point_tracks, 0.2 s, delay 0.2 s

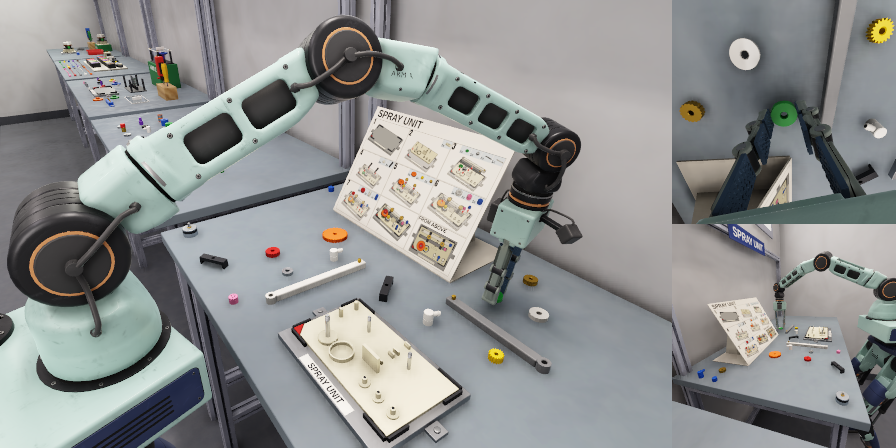R 298 117 795, -8 85 53, -66 35 -66, 32. Base. Camera 525, -1 -88 -47
0: (515.2, 232.1, 0.732)
1: (501.3, 280.0, 0.812)
2: (489.8, 292.6, 0.778)
base: (0.000, 0.000, 0.000)

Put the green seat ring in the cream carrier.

0: (516.8, 225.3, 0.726)
1: (499.2, 277.9, 0.796)
2: (494.7, 282.8, 0.782)
